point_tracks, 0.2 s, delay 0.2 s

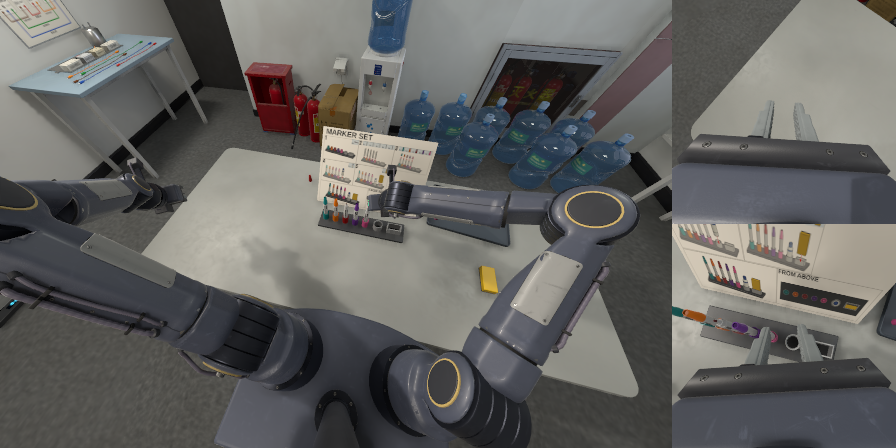R 149 -68 774, -4 -2 100, 100 -7 4, 35. L -510 -78 720, -19 -4 98, 95 -27 18, 26. Base. Head 14 56. Camera 760, 0 -56 -83
0: (387.6, 200.5, 0.655)
1: (370.1, 203.9, 0.773)
2: (386.0, 202.9, 0.775)
10: (154.0, 196.0, 0.602)
11: (184.0, 197.1, 0.724)
12: (168.6, 200.6, 0.716)
base: (0.000, 0.000, 0.000)
head: (0.245, 0.977)

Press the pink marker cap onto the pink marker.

0: (424.4, 202.4, 0.666)
1: (398.9, 206.8, 0.782)
2: (413.6, 204.0, 0.789)
10: (154.0, 196.0, 0.602)
11: (183.9, 197.1, 0.724)
12: (168.6, 200.6, 0.716)
head: (0.243, 0.977)
